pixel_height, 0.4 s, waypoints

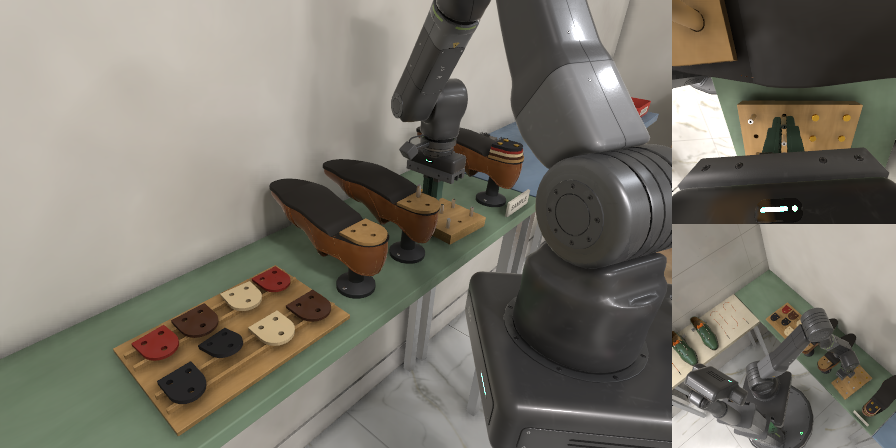R 202 461 871, 0 100 0, -70 0 71, 7. Camera 519, 0 50 86, 100 0 0

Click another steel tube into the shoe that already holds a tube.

R425169159500500500493
